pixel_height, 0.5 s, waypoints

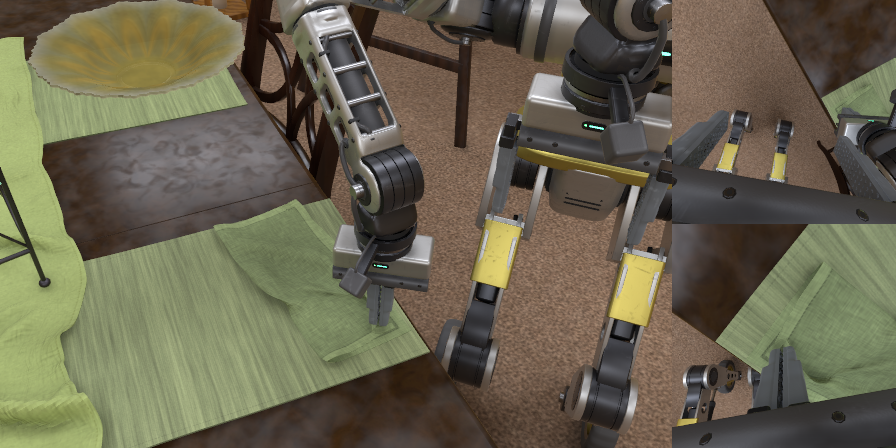R 59 643 571, 0 100 0, -98 0 20, 2. L 214 399 478, 0 100 0, -93 0 36, 110. Camera 670, 0 66 76, 100 -1 0

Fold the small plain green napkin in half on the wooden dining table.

R395307024500500500499 L566211271
